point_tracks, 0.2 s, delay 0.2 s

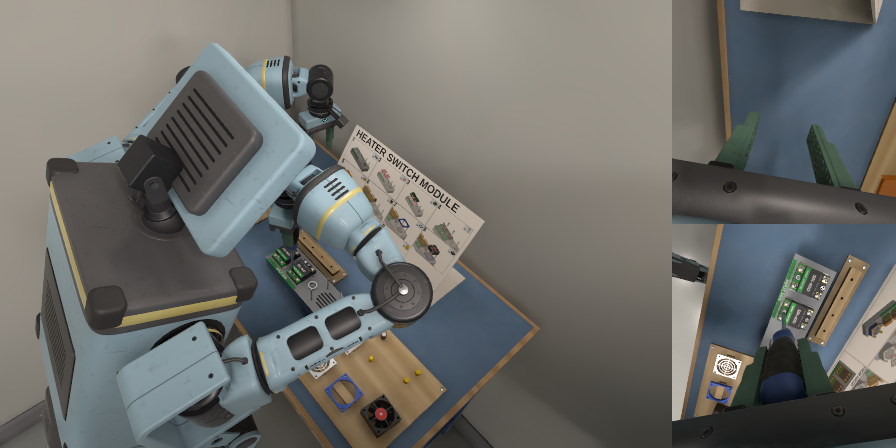R -97 24 967, -3 63 77, 27 -74 62, 29. L -47 -230 1301, -3 64 76, -85 38 -36, 51. Base. Camera 973, 4 -64 -76
0: (287.8, 196.6, 0.874)
1: (286.7, 242.5, 0.952)
2: (294.1, 225.6, 0.982)
10: (319.2, 110.5, 1.209)
11: (308.5, 148.6, 1.288)
12: (329.3, 141.0, 1.313)
base: (0.000, 0.000, 0.000)

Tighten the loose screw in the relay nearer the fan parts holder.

0: (289.1, 195.8, 0.878)
1: (293.9, 236.0, 0.966)
2: (288.5, 230.3, 0.975)
10: (319.1, 110.5, 1.209)
11: (308.5, 148.6, 1.288)
12: (329.3, 141.0, 1.313)
